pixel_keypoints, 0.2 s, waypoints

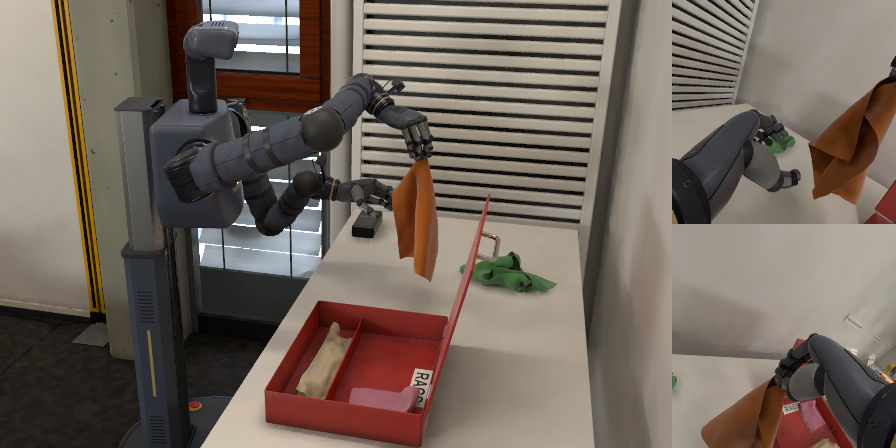R 207 -166 1856, 37 92 16, 60 -11 -79, 0, tips 16 42 123, 21 54 125, 4 52 124, -12 48 122, -27 51 109. L 128 -43 2032, 66 63 -42, -75 47 -47, 54, tips 15 -12 124, 21 -82 126, 4 -81 126, -13 -82 121, -28 -84 109. Base. Camera 1747, 0 -93 -38

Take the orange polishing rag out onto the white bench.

R568323501583395501588392500t501514494i499489496m500496498r500500500l500501500 L518432498538484497560462500t500501501i500500500r500501500l500501500 B500500500
